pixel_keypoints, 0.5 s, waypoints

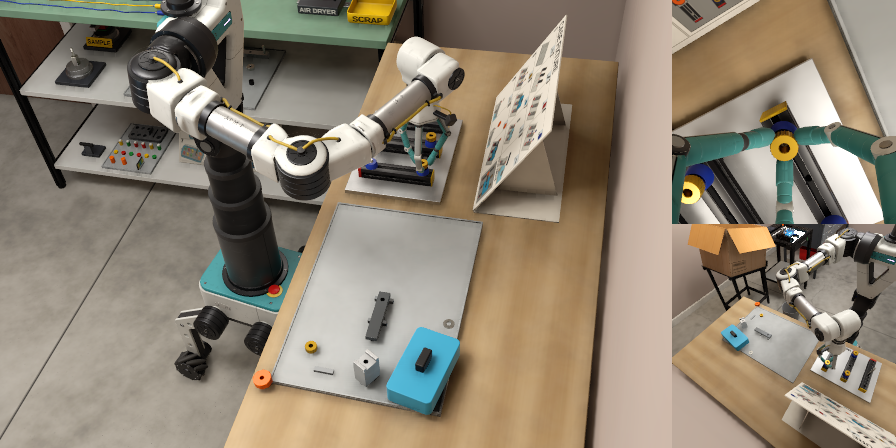R 201 -141 1907, 9 68 73, -95 27 -13, 19, tips 0 -16 199, 14 8 199, -13 8 199. Base. Camera 1375, -9 -68 -72

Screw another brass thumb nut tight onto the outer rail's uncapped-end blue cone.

R584349500589412495581404505t500515495i480488492m520487491 B500500500
